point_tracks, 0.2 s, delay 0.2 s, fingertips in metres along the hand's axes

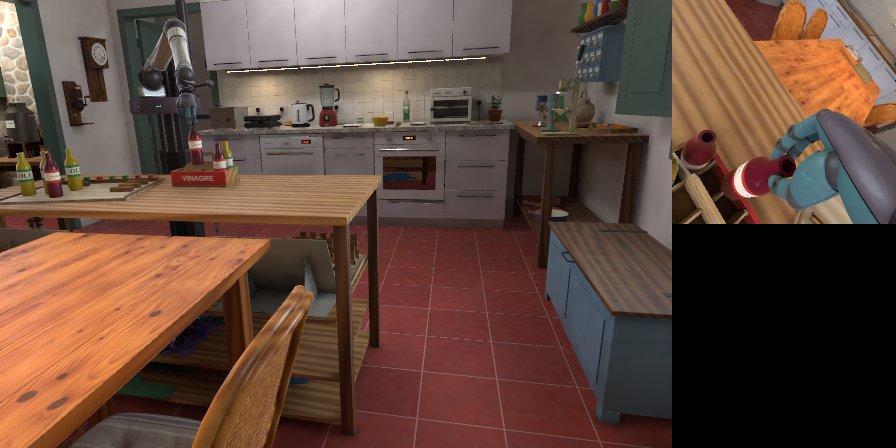R -601 -415 1942, 5 96 27, 22 25 -94, 15, tips 14 29 124, 25 58 125, 5 61 125, -10 42 56, -22 41 51. Base. Camera 1190, -4 -96 -27
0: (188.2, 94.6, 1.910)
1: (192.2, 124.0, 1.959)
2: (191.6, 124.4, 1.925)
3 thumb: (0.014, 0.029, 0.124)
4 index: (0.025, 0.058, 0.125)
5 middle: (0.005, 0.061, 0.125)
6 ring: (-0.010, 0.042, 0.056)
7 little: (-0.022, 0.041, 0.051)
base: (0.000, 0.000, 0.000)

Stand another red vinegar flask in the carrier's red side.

0: (198.0, 98.7, 1.929)
1: (201.6, 127.9, 1.970)
2: (201.4, 128.1, 1.951)
3 thumb: (0.018, 0.052, 0.116)
4 index: (0.022, 0.048, 0.121)
5 middle: (0.005, 0.050, 0.120)
6 ring: (-0.011, 0.043, 0.055)
7 little: (-0.021, 0.041, 0.051)
